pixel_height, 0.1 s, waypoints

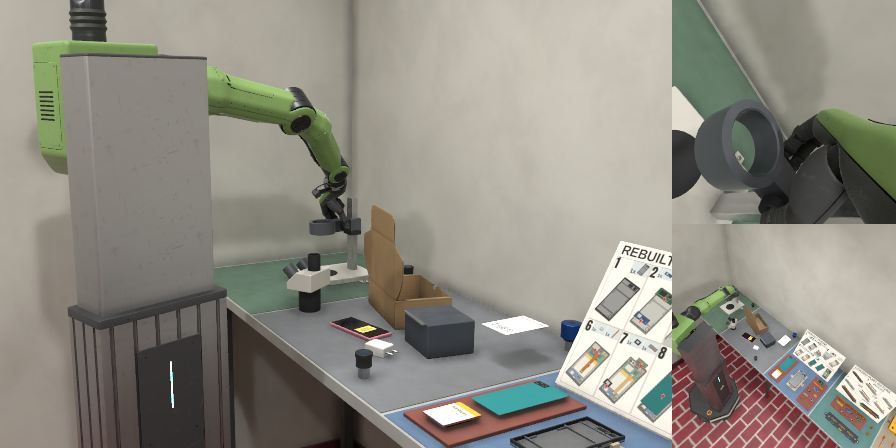R 12 399 2071, 40 89 22, -48 0 88, 51, tips 15 13 124, 24 79 125, 6 79 126, -10 43 55. Base. Camera 561, 0 19 98, 100 0 0

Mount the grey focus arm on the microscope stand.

R339222161500500500506t500496500i500504500m500504500r500500500 B500500500
